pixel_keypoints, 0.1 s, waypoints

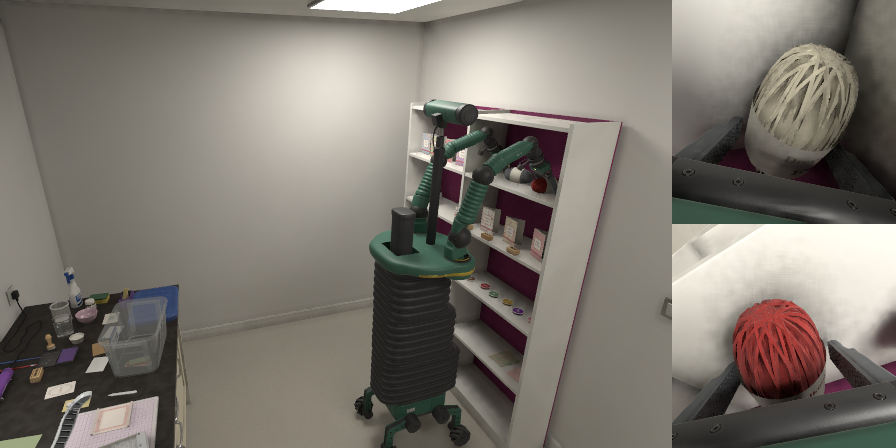R 1057 -178 2013, 53 77 35, -9 -36 93, 110. L 988 -341 2427, 53 66 53, -7 -59 80, 105. Base. Camera 1210, 1 -94 -35

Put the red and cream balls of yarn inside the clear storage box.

R702415500715449511705442490 L657391500661409492666418508 B500500500
